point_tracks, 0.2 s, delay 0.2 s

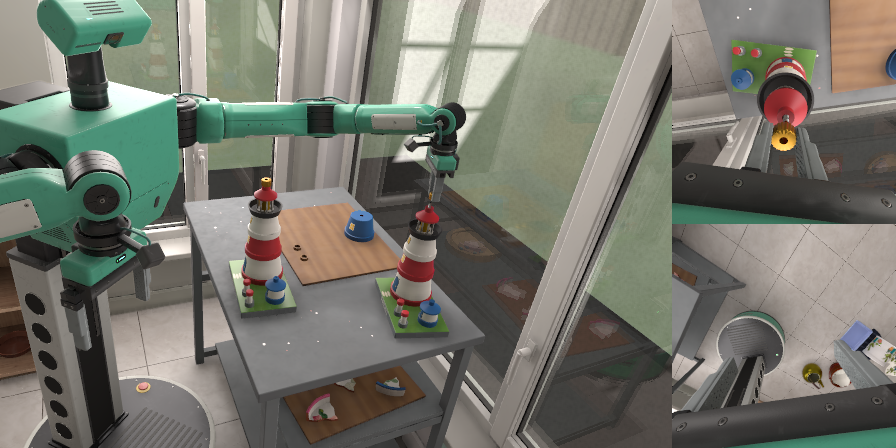R -321 131 748, -11 86 50, -36 43 -83, 110. L 263 -80 1383, -7 86 50, -9 -50 86, 26. Base. Camera 945, 11 -86 -50
0: (104.1, 243.9, 0.689)
1: (143.5, 289.5, 0.802)
2: (78.7, 341.5, 0.695)
10: (441.0, 151.2, 1.324)
11: (431.1, 189.3, 1.403)
12: (435.5, 197.0, 1.364)
base: (0.000, 0.000, 0.000)

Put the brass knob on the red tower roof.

0: (104.2, 243.8, 0.689)
1: (143.5, 289.5, 0.802)
2: (78.7, 341.4, 0.695)
10: (438.8, 154.4, 1.330)
11: (429.3, 192.7, 1.407)
12: (433.0, 199.4, 1.373)
